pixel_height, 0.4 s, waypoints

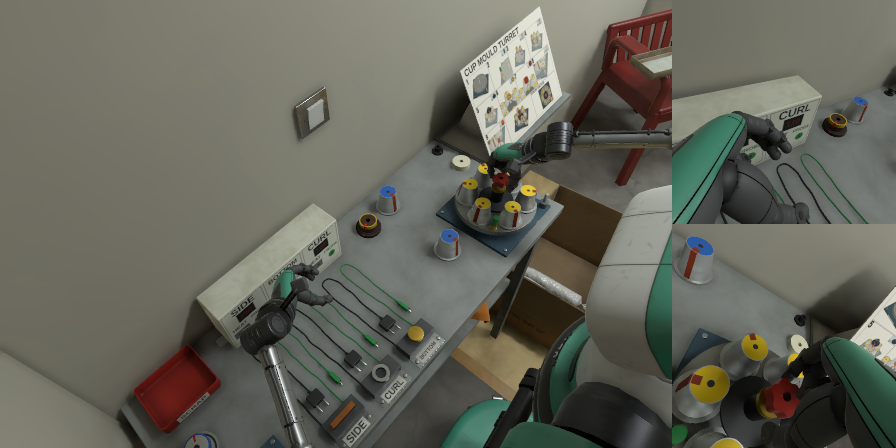R 336 875 807, 2 100 -1, -53 2 85, 29, tips 15 17 125, 15 77 126, 7 44 74, -10 40 66, -21 39 59. L -118 837 502, 61 71 35, 50 0 -87, 54, tips 15 -12 125, 24 -81 126, 7 -81 125, -10 -40 66, -22 -39 59. Base. Camera 1000, -8 78 62, 100 10 0

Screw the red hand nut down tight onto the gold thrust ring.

R500180125499427502499t500500500i500500500m500500500r500500500l500500500 L318285163500499500501t500501500i500500500r500500500l500500499 B500499500
